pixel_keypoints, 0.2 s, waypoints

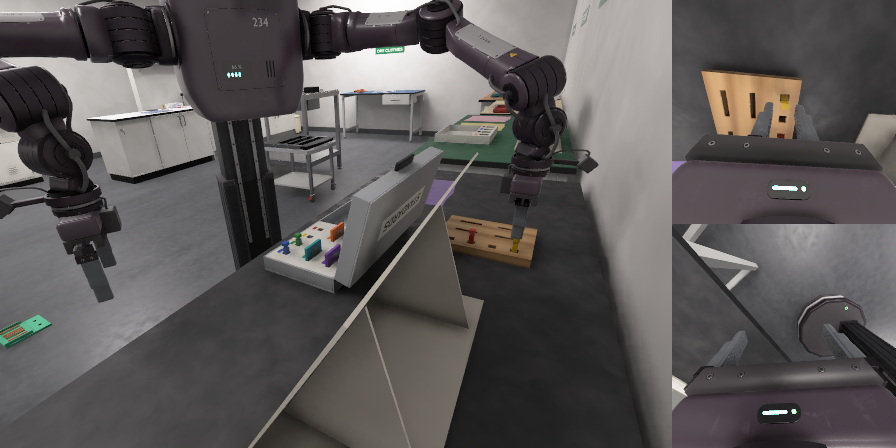R -389 87 562, 5 91 42, -49 -34 80, 110. L 378 10 687, 5 91 42, -53 38 -76, 31. Base. Camera 388, -5 -91 -42

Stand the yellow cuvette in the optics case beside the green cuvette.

R245477501268604500273551500 L690433508 B500500500
